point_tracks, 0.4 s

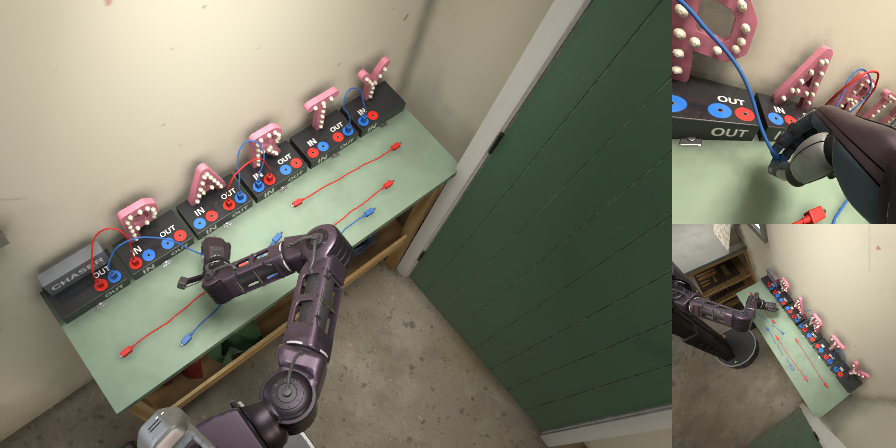R -319 76 1446, -33 22 92, 1 -97 23, 7, tips 13 29 104, 20 48 106, 5 50 105, -9 35 47, -18 35 43. Base. Camera 2285, 11 -41 -90
0: (212.5, 245.1, 1.335)
1: (205.4, 259.4, 1.442)
2: (206.1, 248.5, 1.449)
3: (0.013, 0.029, 0.104)
4: (0.020, 0.048, 0.106)
5: (0.005, 0.050, 0.105)
6: (-0.009, 0.035, 0.047)
7: (-0.018, 0.035, 0.043)
base: (0.000, 0.000, 0.000)

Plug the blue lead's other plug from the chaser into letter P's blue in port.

0: (214.5, 259.9, 1.326)
1: (196.0, 263.3, 1.426)
2: (197.5, 255.2, 1.429)
3: (0.014, 0.043, 0.100)
4: (0.019, 0.041, 0.103)
5: (0.004, 0.043, 0.102)
6: (-0.009, 0.036, 0.047)
7: (-0.018, 0.034, 0.043)
